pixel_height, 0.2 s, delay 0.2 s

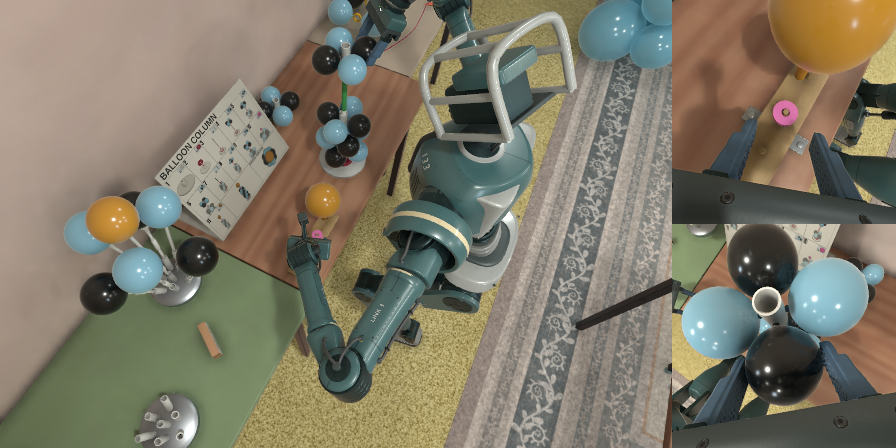R 76 715 856, -45 88 -15, -31 0 95, 70. L -60 1069 499, 7 80 60, 99 0 -12, 54. Base. Camera 1144, 0 89 46, 100 0 0

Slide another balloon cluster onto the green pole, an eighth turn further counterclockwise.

R364052422500500500498 L313239075500500500500 B500500500
